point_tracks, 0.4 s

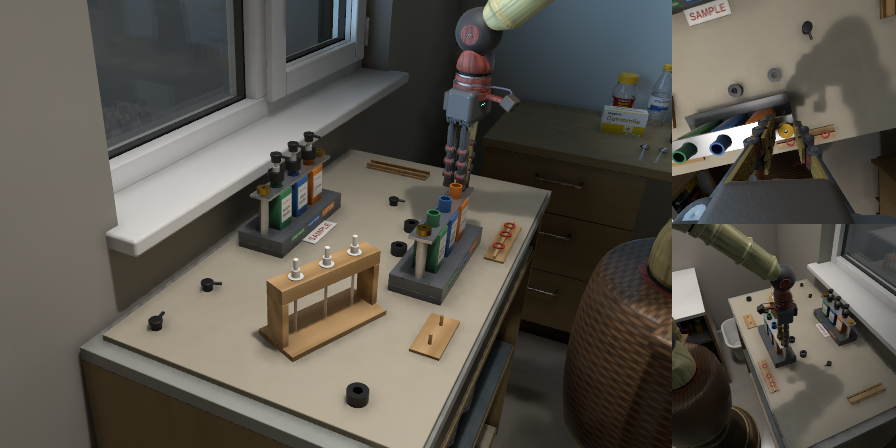R 245 -95 1267, -3 88 47, 61 -35 71, 30. Base. Camera 655, 3 -88 -47
0: (467.0, 116.0, 1.211)
1: (453.3, 178.4, 1.250)
2: (465.2, 170.9, 1.285)
base: (0.000, 0.000, 0.000)

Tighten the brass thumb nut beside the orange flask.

0: (466.8, 116.0, 1.211)
1: (458.1, 178.0, 1.252)
2: (459.5, 171.5, 1.281)
